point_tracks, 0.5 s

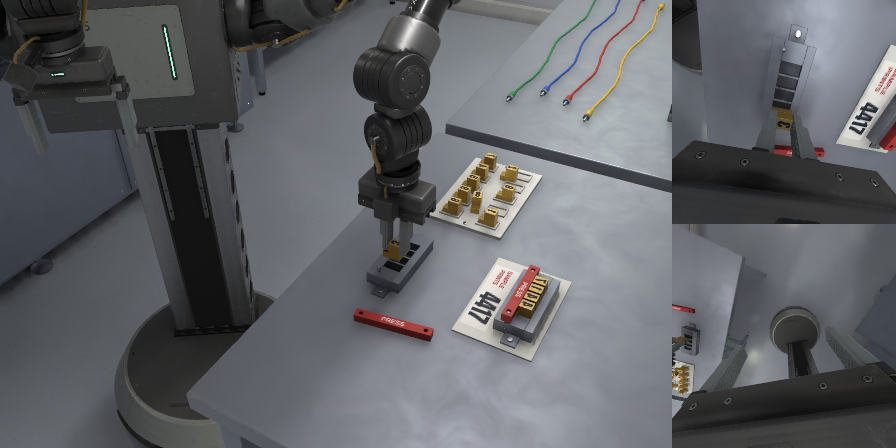R -333 -112 913, 5 79 62, -100 7 -1, 110. L 96 32 1096, 4 79 62, 85 30 -44, 19. Camera 779, -5 -79 -62
0: (59.1, 54.4, 0.839)
1: (134.4, 135.5, 0.914)
2: (36.8, 141.9, 0.912)
10: (396.0, 181.1, 1.022)
11: (406.1, 246.7, 1.088)
12: (384.4, 239.0, 1.105)

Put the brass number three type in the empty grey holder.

0: (58.5, 54.8, 0.839)
1: (133.9, 136.0, 0.913)
2: (36.3, 142.4, 0.912)
10: (396.3, 185.4, 1.027)
11: (401.0, 248.4, 1.097)
12: (390.0, 244.5, 1.106)
